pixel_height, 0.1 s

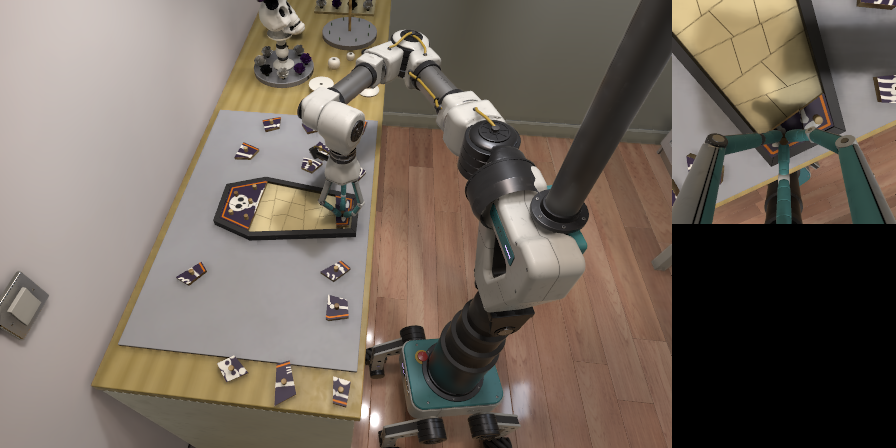R 12 865 682, 0 100 0, 90 0 43, 6, tips 0 -9 198, 8 4 198, -9 5 198. Base. Camera 920, 0 80 60, 100 1 0

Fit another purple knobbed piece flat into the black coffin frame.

R342212048500499500504t500514494i479489491m521488490 B500500500
